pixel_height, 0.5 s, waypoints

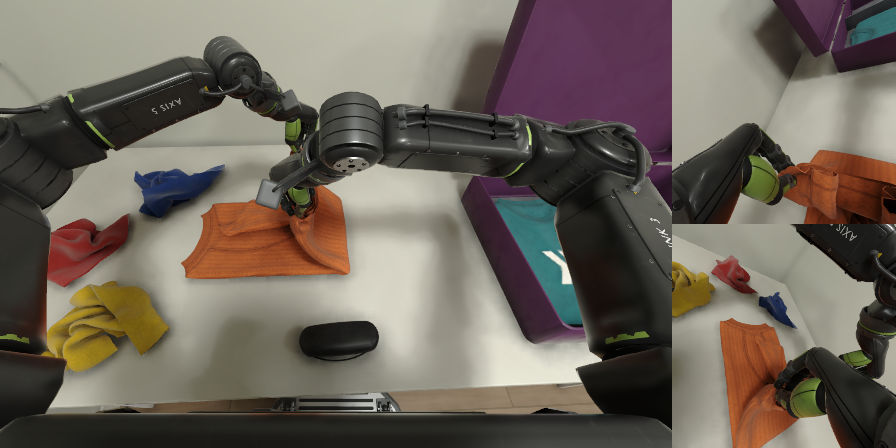R -69 347 301, 2 100 2, -74 0 67, 0, tips 15 45 123, 23 56 125, 4 54 126, -13 50 122, -28 52 109. L -69 349 478, 1 100 -1, -67 0 -74, 0, tips 16 -31 124, 21 -47 124, 5 -46 125, -12 -47 122, -28 -49 109. Base. Head 0 52. Camera 560, 0 79 61, 100 0 0

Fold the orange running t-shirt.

R299210213500500501500t504533480i497484493m500488494r500500500l500500500 L306150212500500500499t504462482i497520489m500510495r500500500l500500500 B497544500 E499500
